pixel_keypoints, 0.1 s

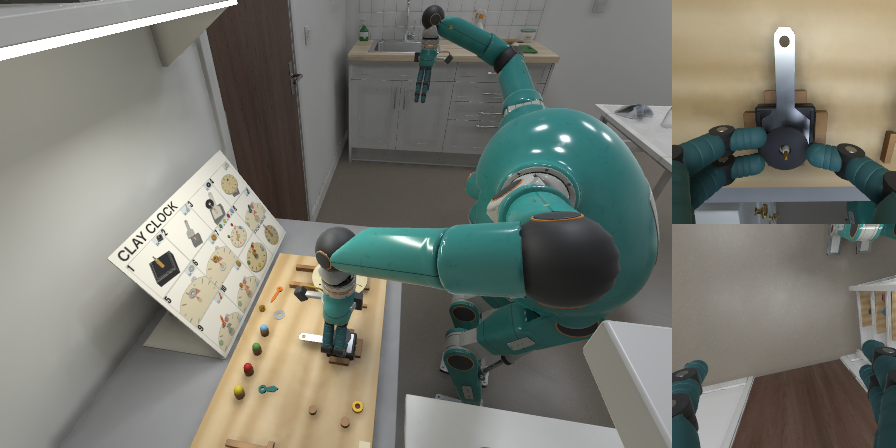R 322 -483 1249, 3 79 61, -37 57 -73, 126, tips 0 -75 146, 12 74 147, -12 74 147. L 10 226 683, 3 79 61, 24 -59 77, 30, tips 0 25 130, 12 -21 131, -12 -22 131. Base. Camera 645, -3 -79 -61

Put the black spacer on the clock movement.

R590249500 L502609504506657495502679512t500494497i500506497m500506498 B500500500
